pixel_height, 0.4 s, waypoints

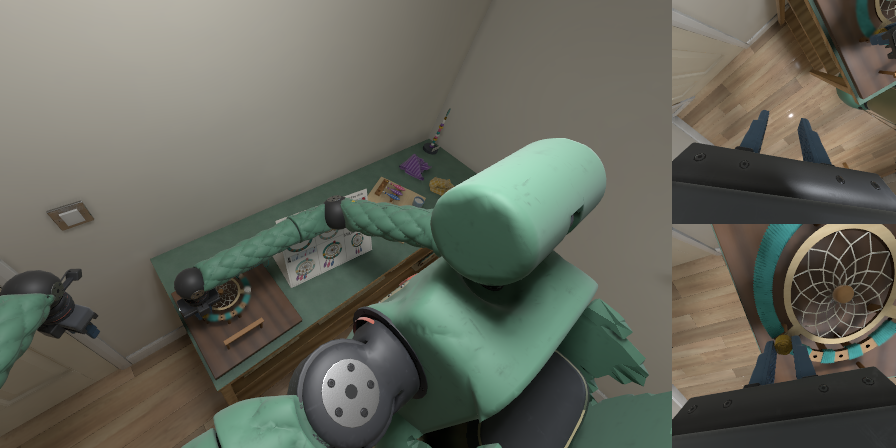R -276 1028 413, 0 100 0, 78 0 62, 23. L -498 844 275, 0 100 0, 98 0 -19, 42. Base. Camera 1130, 12 76 64, 99 -16 0

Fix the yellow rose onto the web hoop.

R203312103500500501516 L083330286 B500500500
